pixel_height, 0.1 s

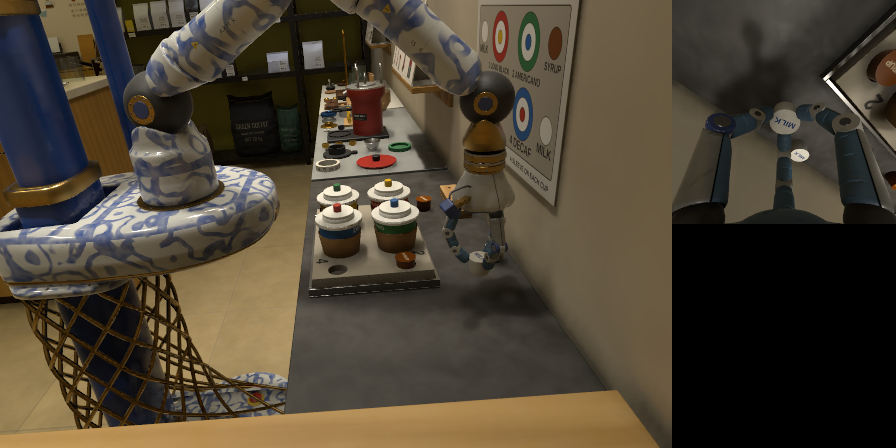R 202 388 654, 1 100 -1, -22 1 97, 31, tips 0 -22 146, 21 12 146, -20 12 147. Base. Camera 453, -4 43 90, 100 9 0

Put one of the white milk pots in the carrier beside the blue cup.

R450243084501508501485t500509496i487493494m513492494 B500500500
